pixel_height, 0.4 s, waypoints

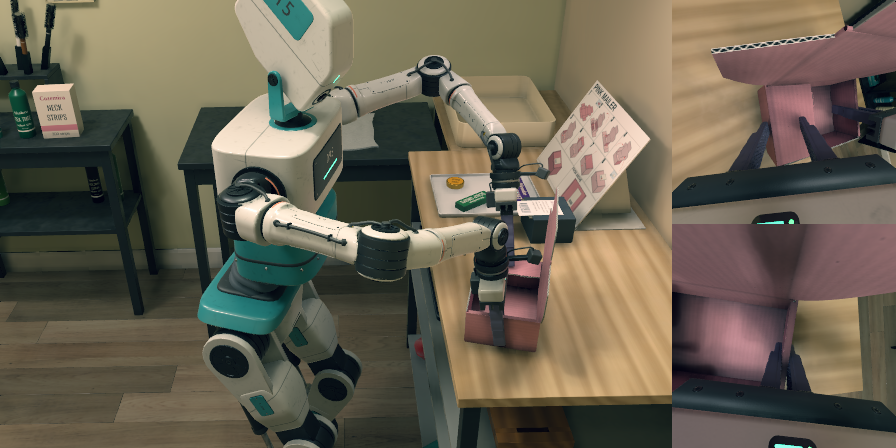R 323 1007 1175, 17 98 -5, -26 0 -97, 9. L 377 941 1372, 5 90 -43, -23 -41 -88, 57. Base. Camera 1031, -1 52 85, 100 3 0

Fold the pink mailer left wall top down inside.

R497339015501499502495 L507268065533500491490 B500500500
